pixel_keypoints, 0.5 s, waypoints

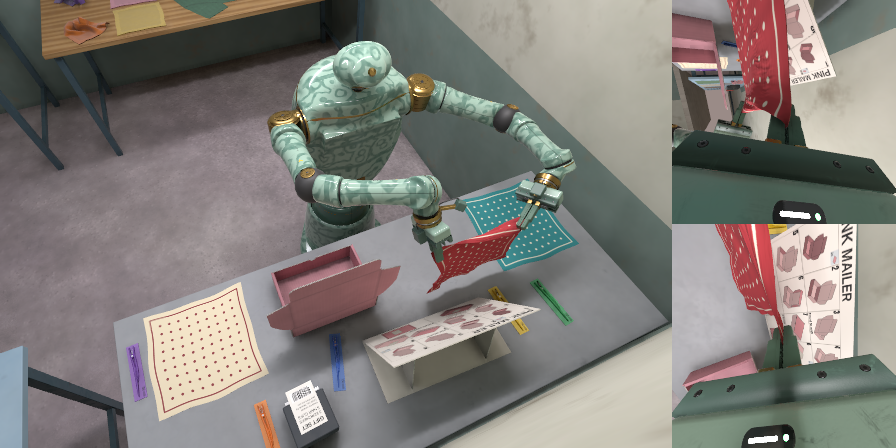R 270 85 1047, 32 77 55, 35 44 -83, 2. L 520 1 1103, -54 83 -11, 70 37 -61, 2. Base. Camera 2039, 1 -55 -84

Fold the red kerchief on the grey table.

R583495542591543536593547542 L694448533677500540672498535 B500500500
